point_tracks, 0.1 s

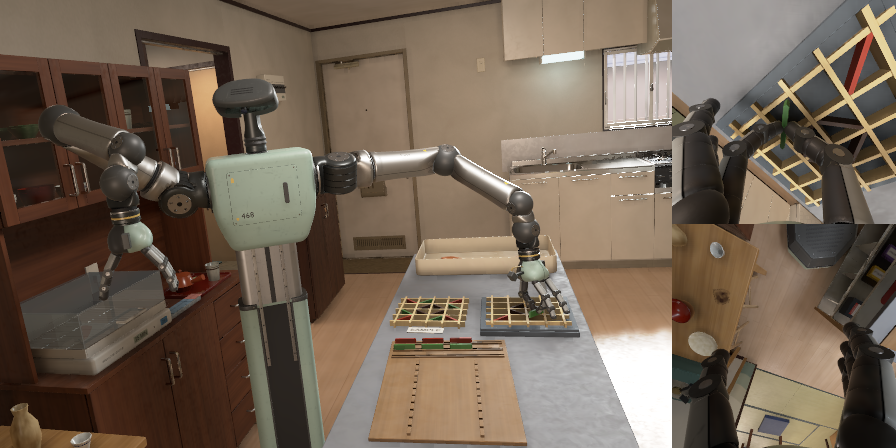R -435 140 1189, 11 97 20, 97 -15 20, 126, tips 0 -75 145, 23 74 147, 0 74 147, -23 74 147. L 587 246 1578, 16 98 10, -47 -1 88, 0, tips 0 10 144, 23 -78 145, 0 -8 146, -23 -86 141. Base. Camera 687, -11 -97 -20
0: (128.3, 233.7, 1.165)
1: (103.5, 292.1, 1.174)
2: (172.4, 280.6, 1.204)
3: (0.000, -0.075, 0.145)
4: (0.023, 0.074, 0.147)
5: (0.000, 0.074, 0.147)
6: (-0.023, 0.074, 0.147)
10: (529.9, 266.9, 1.567)
11: (532.3, 306.3, 1.587)
12: (537.8, 307.3, 1.569)
13: (0.000, 0.010, 0.144)
14: (0.023, -0.078, 0.145)
15: (0.000, -0.008, 0.146)
16: (-0.023, -0.086, 0.141)
base: (0.000, 0.000, 0.000)

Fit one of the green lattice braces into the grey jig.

0: (128.3, 233.7, 1.165)
1: (103.5, 292.2, 1.174)
2: (172.4, 280.6, 1.204)
10: (530.0, 267.1, 1.566)
11: (532.4, 306.4, 1.587)
12: (537.9, 307.4, 1.569)
13: (0.000, -0.009, 0.134)
15: (0.000, 0.022, 0.128)
16: (-0.023, -0.082, 0.144)
